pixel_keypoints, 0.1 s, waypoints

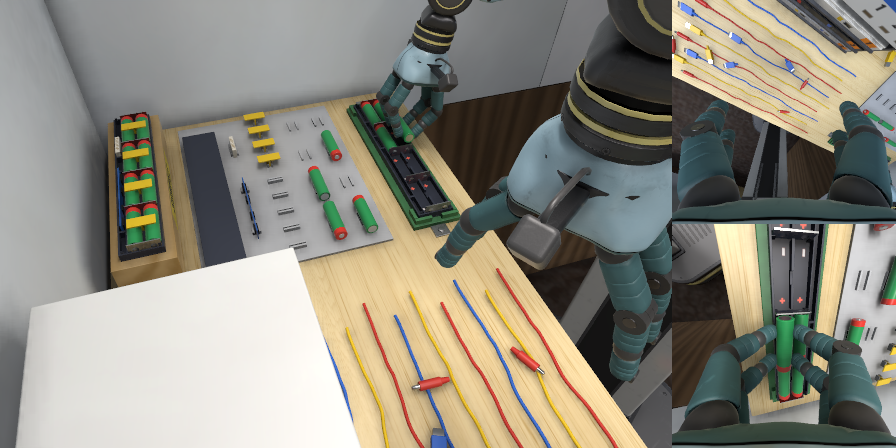R 112 -167 869, -21 76 61, -92 4 -38, 13, tips 19 -14 131, 19 16 131, -19 15 131, -19 -15 131. L 144 44 363, 0 69 73, -73 -49 47, 112, tips 19 66 131, 19 -66 131, -19 -66 131, -19 66 131. Base. Camera 561, 0 -69 -73

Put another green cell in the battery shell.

R588255508570356504560355510t500509497i500487495m500487495r500512495 L770389500625520500799675500 B501500500
